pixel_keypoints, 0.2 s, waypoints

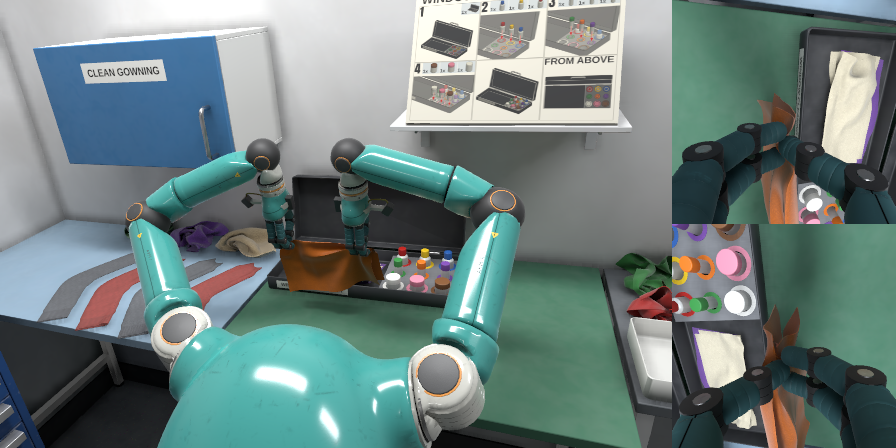R 59 54 1093, 14 80 59, -31 60 -74, 0, tips 0 -4 142, 12 6 144, -12 5 144. L -115 43 1158, 16 80 58, 31 -60 74, 0, tips 0 4 142, 12 -6 144, -12 -6 145. Base. Camera 698, -8 -91 -42

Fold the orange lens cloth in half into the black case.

R510465517518524517516533518t500513493i500489495m500490495 L432459516446515516442523517t500487493i500511495m500513494 B500500500
